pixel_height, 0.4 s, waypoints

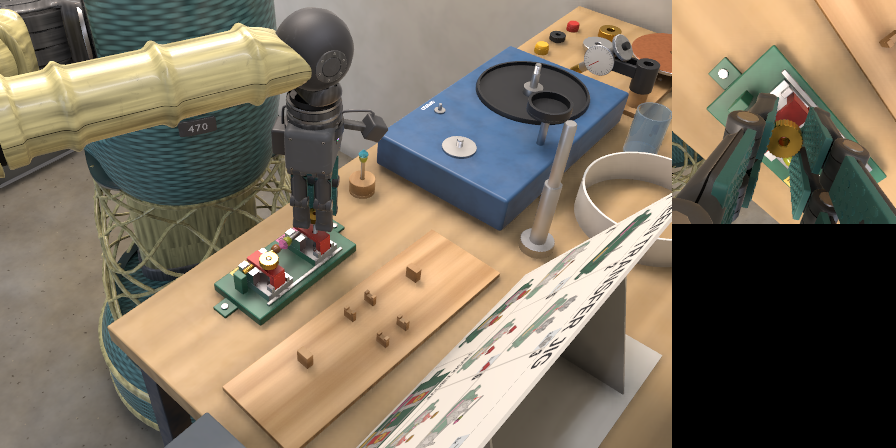R -22 605 672, 0 100 0, -19 0 -98, 21. Camera 697, 1 68 73, 100 -1 0

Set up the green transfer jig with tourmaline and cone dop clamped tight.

R314212086500500500490
